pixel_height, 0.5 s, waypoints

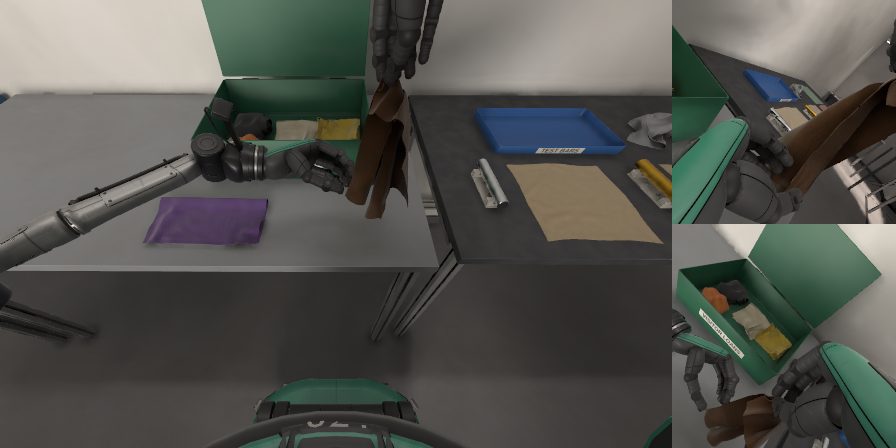R 64 137 322, -1 100 -1, -26 0 97, 0, tips 16 44 122, 21 57 125, 4 55 124, -13 52 122, -28 54 109. L 13 309 322, 81 23 -53, -54 -1 -84, 25, tips 15 -27 124, 21 -67 125, 4 -67 125, -13 -67 121, -27 -69 109. Base. Head 0 46. Camera 475, 0 81 59, 100 0 0

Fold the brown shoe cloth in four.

R389072338500500500501t500507497i499493498m500500500r500500500l500500500 L353186162500500500501t500500500i500500500m500501500r500500500l500500500 B500500500 E500499
